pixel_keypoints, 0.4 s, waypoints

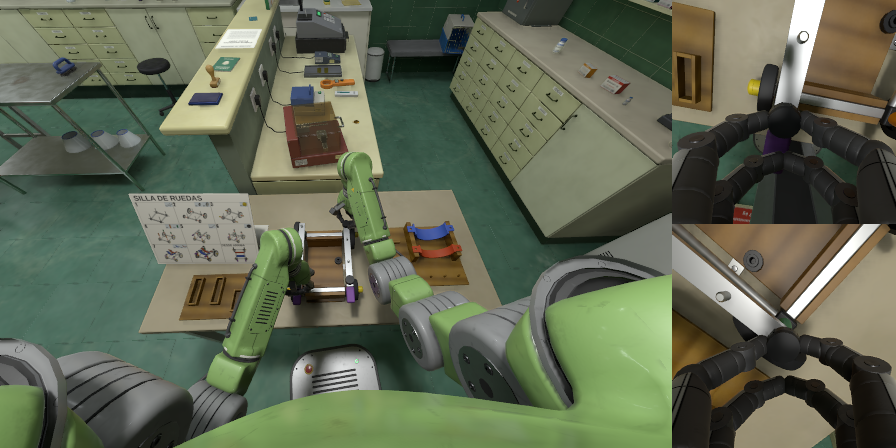R 49 -13 816, -1 56 83, -69 -60 40, 20, tips 19 -18 146, 18 18 146, -18 5 140, -18 -5 140. L -115 190 679, 0 56 83, 98 -17 11, 19, tips 19 18 146, 18 -18 146, -18 -5 141, -18 5 141. Base. Head -8 56. Camera 817, 0 -56 -83

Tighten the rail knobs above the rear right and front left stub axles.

R515461496514497500511490494t499534481i500453469m500470480r500530480 L455569496466591496457593498t499467481i501546469m500531479r500469478 B500500500 E500500
